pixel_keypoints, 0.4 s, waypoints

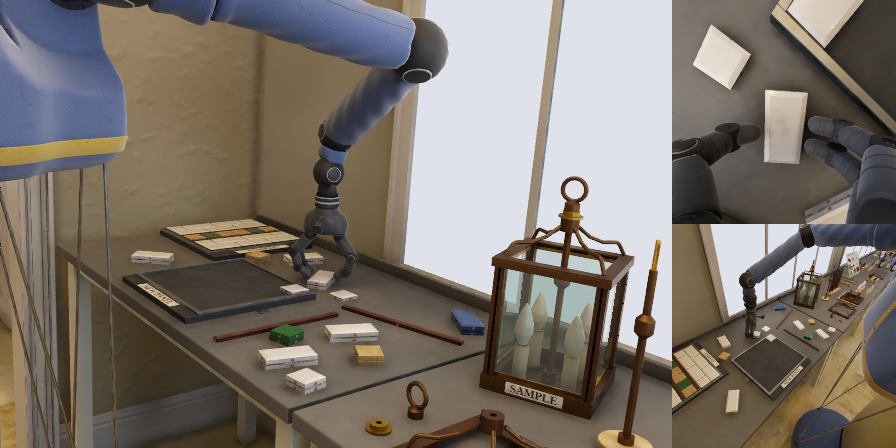R -34 130 1826, -6 97 23, -96 -12 26, 54, tips 0 -39 163, 15 38 164, -15 37 164. Base. Camera 553, 6 -97 -22

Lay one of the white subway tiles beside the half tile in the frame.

R488508500498580501474575500t500506495i500494496m500495496 B500500500
